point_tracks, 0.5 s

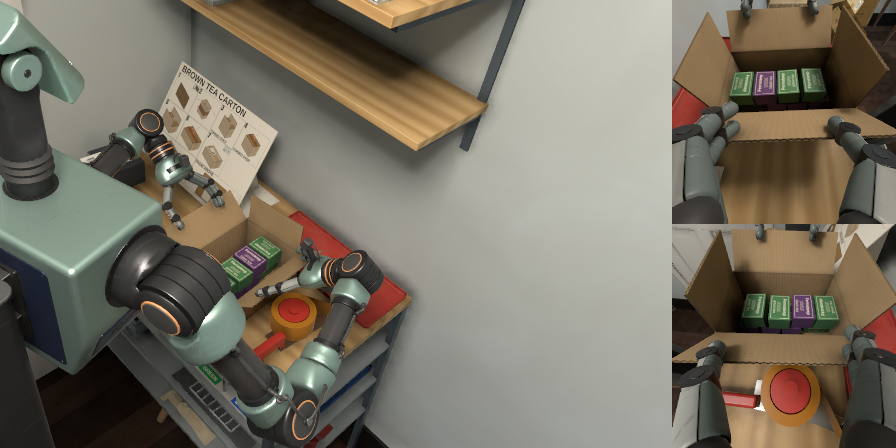R -117 109 1370, -72 5 70, 57 -53 63, 126, tips 0 -75 145, 12 74 146, -12 75 146. L -330 -29 1469, 51 85 12, -66 48 -58, 99, tips 0 59 146, 12 -58 147, -12 -58 147. Base. Camera 1178, 16 -73 -67
0: (320.0, 271.8, 1.286)
1: (261.6, 291.0, 1.324)
2: (302.4, 253.5, 1.416)
3: (0.000, -0.075, 0.145)
4: (0.012, 0.074, 0.146)
5: (-0.012, 0.075, 0.146)
10: (170.9, 167.9, 1.455)
11: (177.9, 222.7, 1.435)
12: (217.2, 199.5, 1.504)
13: (0.000, 0.059, 0.146)
14: (0.012, -0.058, 0.147)
15: (-0.012, -0.058, 0.147)
base: (0.000, 0.000, 0.000)

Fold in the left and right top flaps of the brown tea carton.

0: (318.6, 261.8, 1.273)
1: (258.6, 279.0, 1.310)
2: (300.4, 241.5, 1.400)
5: (-0.012, 0.074, 0.146)
10: (173.1, 161.3, 1.436)
11: (181.4, 216.3, 1.412)
12: (221.3, 192.3, 1.481)
13: (0.000, 0.060, 0.145)
